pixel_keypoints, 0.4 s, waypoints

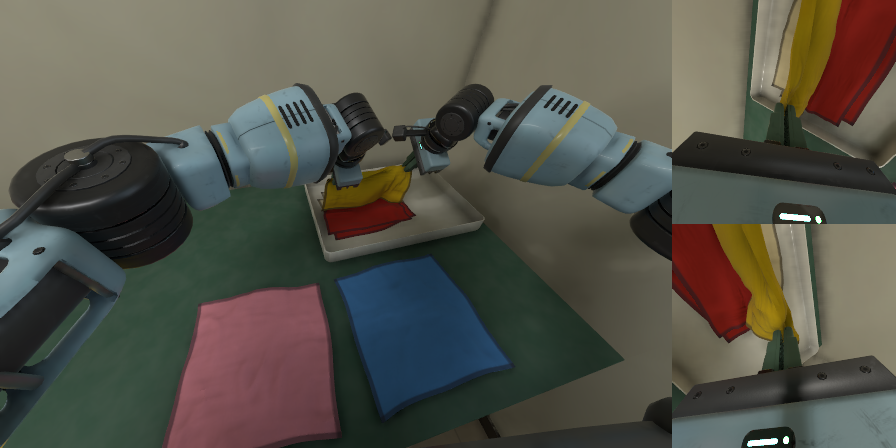R 189 -152 598, -16 19 97, -20 -97 16, 2. L 1 -112 563, -14 21 97, 22 96 -17, 3. Base. Head -5 45. Camera 449, 0 -71 -71

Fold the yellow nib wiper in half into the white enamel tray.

R600388493574429494573422492 L511408491503449492501440491 B500500500
